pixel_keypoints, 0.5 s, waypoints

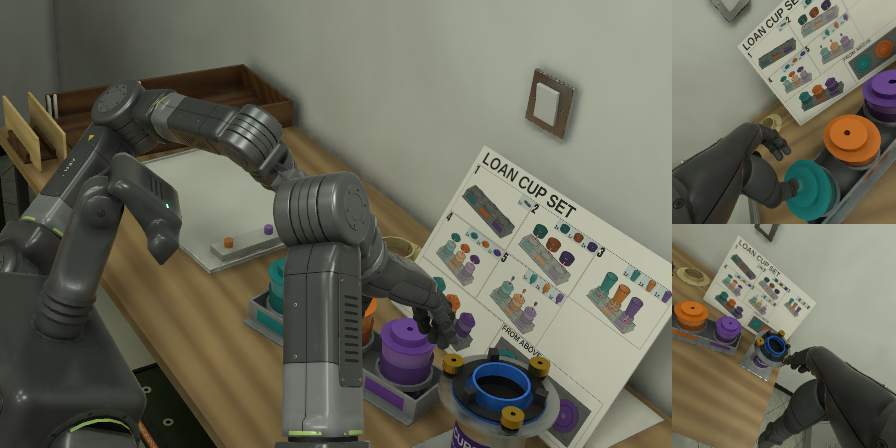R 53 128 1039, -9 85 51, 86 -19 47, 96, tips 15 -12 123, 21 106 124, 4 106 125, -13 107 122, -28 104 102. L -41 33 1451, -9 86 50, -82 22 -52, 35, tips 16 -23 124, 24 -73 125, 6 -73 125, -10 -40 66, -22 -39 60. Base. Camera 1759, 8 -85 -51

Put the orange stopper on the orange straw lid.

R559534499502691499590652499 L456387517434497516468482518t500505500i500498500m500498500r500500500l500500500 B500500500
